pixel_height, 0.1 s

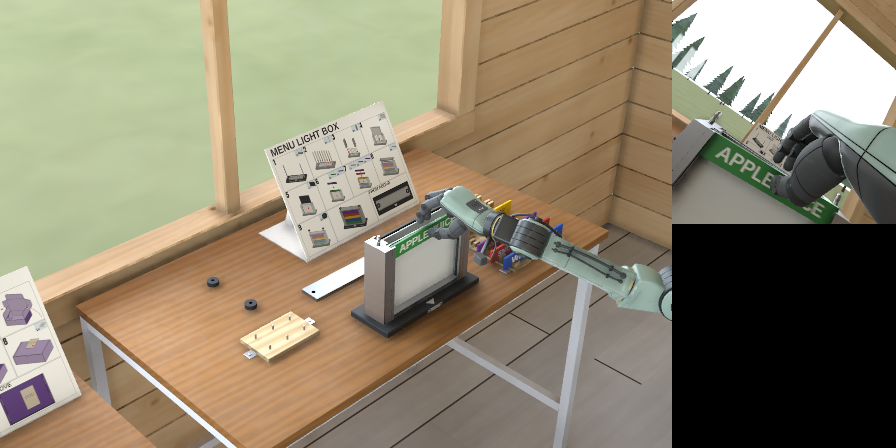R 203 1121 1848, -53 67 52, -46 -74 49, 17, tips 19 36 148, 31 73 150, 8 73 150, -13 49 77. Base. Camera 1344, 0 52 85, 100 1 0

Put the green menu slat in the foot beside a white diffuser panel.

R429223219512501512498t500502500i499500500m500499500r500500501 B500500500
